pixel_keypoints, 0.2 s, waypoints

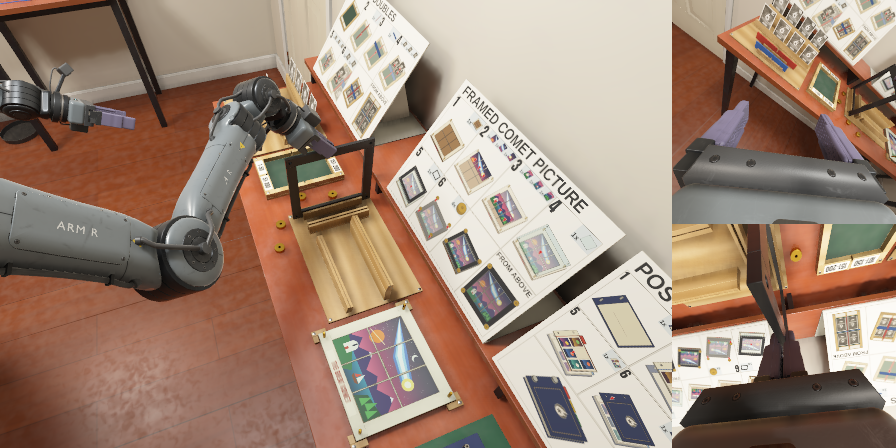R -19 -167 898, 61 31 73, -35 -73 59, 7. L -535 -264 1027, 76 3 65, 60 35 -72, 94. Base. Camera 807, -1 -62 -78

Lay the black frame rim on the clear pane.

R454346499492390502490382497 L234328500 B500500500
